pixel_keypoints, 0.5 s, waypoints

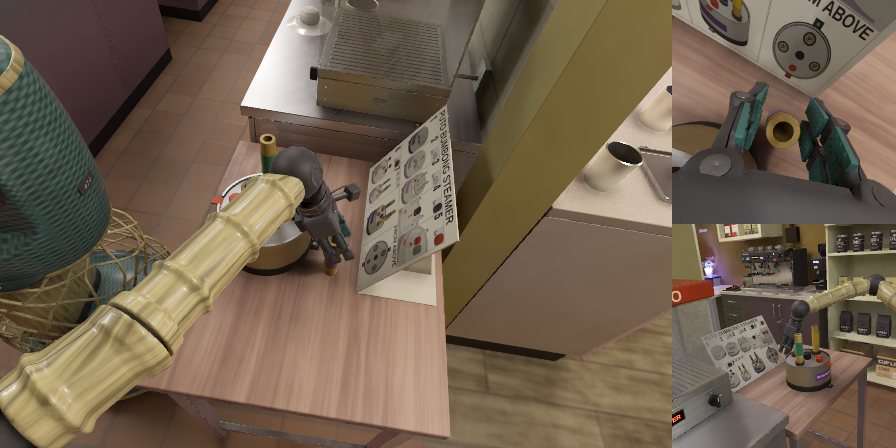R 7 43 786, 31 54 78, 11 80 -60, 46. Camera 756, 10 -60 -79

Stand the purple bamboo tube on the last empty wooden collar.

R483481501502516492504541510
